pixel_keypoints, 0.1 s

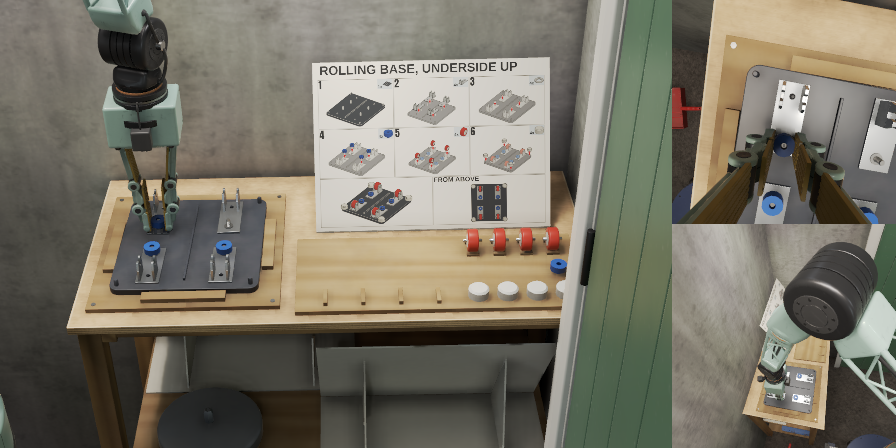R -316 -16 1919, 2 81 58, 100 -4 2, 24. Base. Camera 1145, -2 -81 -58

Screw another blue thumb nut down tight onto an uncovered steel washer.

R314400500314483503331488497 B500500500
